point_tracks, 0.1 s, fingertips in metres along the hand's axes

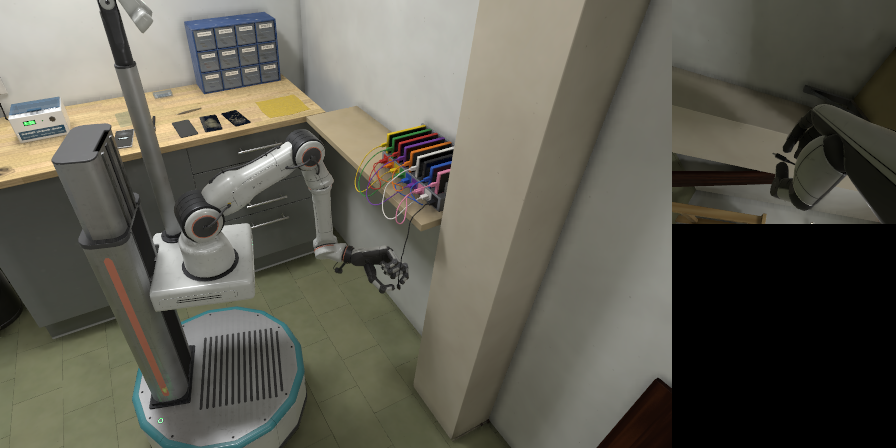R 215 214 1523, 54 71 -46, 84 -47 26, 8, tips 24 46 155, 25 89 157, 8 61 105, -14 57 94, -30 55 84. Base. Camera 1728, -1 -79 -61
0: (377.6, 259.4, 1.578)
1: (394.5, 287.7, 1.519)
2: (401.2, 283.5, 1.527)
3 thumb: (0.024, 0.046, 0.155)
4 index: (0.025, 0.089, 0.157)
5 middle: (0.008, 0.061, 0.105)
6 ring: (-0.014, 0.057, 0.094)
7 little: (-0.030, 0.055, 0.084)
base: (0.000, 0.000, 0.000)

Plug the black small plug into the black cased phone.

0: (377.8, 259.3, 1.578)
1: (395.4, 287.3, 1.520)
2: (401.1, 283.7, 1.526)
3 thumb: (0.024, 0.050, 0.155)
4 index: (0.025, 0.086, 0.157)
5 middle: (0.008, 0.062, 0.105)
7 little: (-0.031, 0.056, 0.084)
